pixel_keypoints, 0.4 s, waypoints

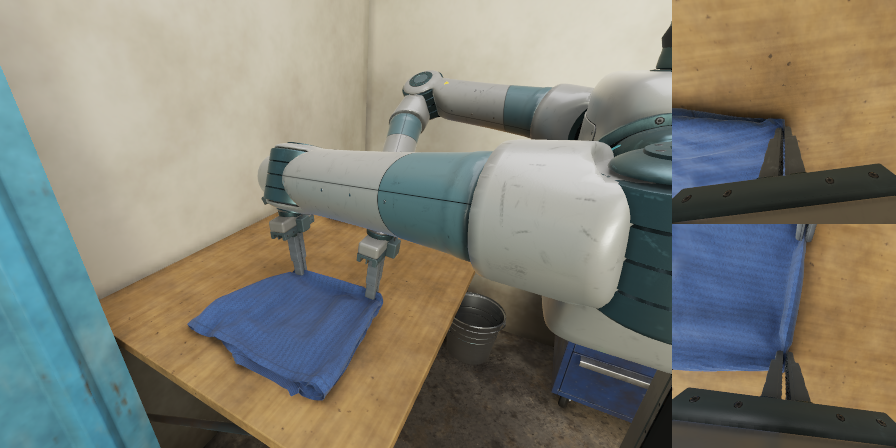R 88 166 861, -7 88 48, 50 -38 78, 6. L -97 124 964, 12 92 37, 51 -38 77, 4. Base. Camera 538, -1 -91 -41

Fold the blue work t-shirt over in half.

R542536509531605495541588521 L460503507473555519461570494 B500500500
